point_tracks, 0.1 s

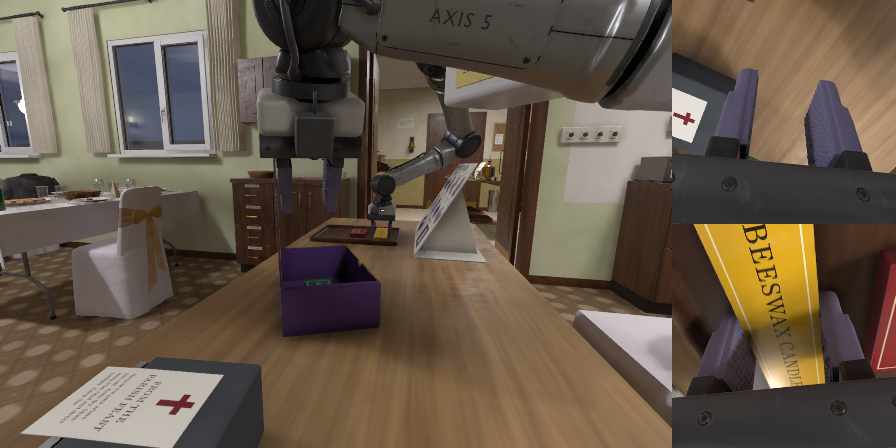R 164 33 1150, 0 98 18, -98 -4 19, 44. L -30 -31 345, -6 86 50, 98 -4 18, 35. Base. Camera 262, 0 -98 -18
0: (381.4, 199.0, 1.128)
1: (389.4, 232.5, 1.144)
2: (371.5, 231.7, 1.156)
10: (309.5, 72.8, 0.285)
11: (332.1, 193.8, 0.350)
12: (281.2, 194.8, 0.340)
base: (0.000, 0.000, 0.000)

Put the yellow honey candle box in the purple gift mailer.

0: (381.5, 194.5, 1.125)
1: (388.2, 228.1, 1.141)
2: (372.9, 227.4, 1.152)
10: (309.3, 72.7, 0.285)
11: (332.0, 193.7, 0.350)
12: (281.1, 194.7, 0.340)
